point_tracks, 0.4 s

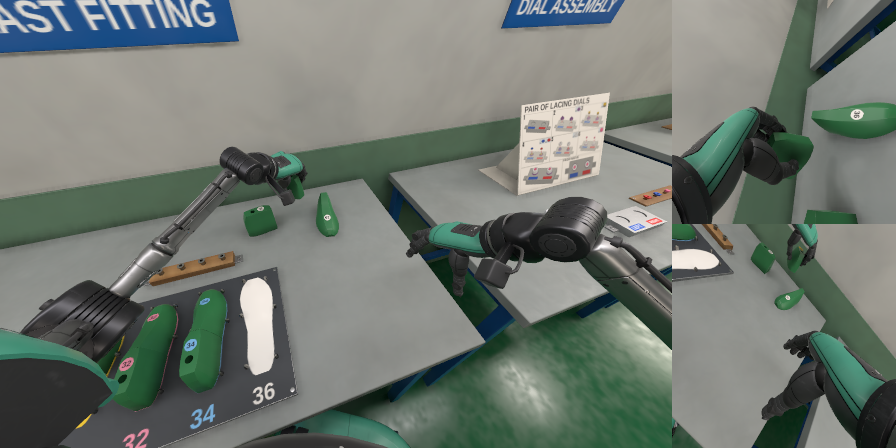R 196 91 448, 2 71 70, -57 -57 59, 96, tips 15 -9 124, 21 103 125, 4 103 125, -13 103 122, -28 102 103. L -125 -113 650, -11 32 94, -65 69 -31, 34, tips 17 -21 124, 21 -70 125, 4 -70 125, -12 -68 122, -28 -82 109. Base. Camera 1355, -1 -72 -69
0: (454.2, 226.1, 0.364)
1: (458.8, 289.9, 0.414)
2: (410.5, 249.8, 0.483)
3: (0.015, -0.009, 0.124)
4: (0.021, 0.103, 0.125)
5: (0.004, 0.103, 0.125)
6: (-0.013, 0.103, 0.122)
7: (-0.028, 0.102, 0.103)
10: (288.4, 159.8, 0.537)
11: (285.3, 190.0, 0.642)
12: (298.4, 178.2, 0.658)
13: (0.017, -0.021, 0.124)
14: (0.021, -0.070, 0.125)
15: (0.004, -0.070, 0.125)
16: (-0.012, -0.068, 0.122)
17: (-0.028, -0.082, 0.109)
base: (0.000, 0.000, 0.000)

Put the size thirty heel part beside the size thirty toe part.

0: (454.1, 226.2, 0.364)
1: (458.8, 290.0, 0.414)
2: (410.6, 249.9, 0.483)
10: (261.8, 177.9, 0.468)
11: (275.5, 204.7, 0.580)
12: (289.5, 198.9, 0.580)
13: (0.016, -0.050, 0.115)
14: (0.020, -0.053, 0.120)
15: (0.005, -0.062, 0.122)
16: (-0.012, -0.064, 0.121)
17: (-0.028, -0.081, 0.109)
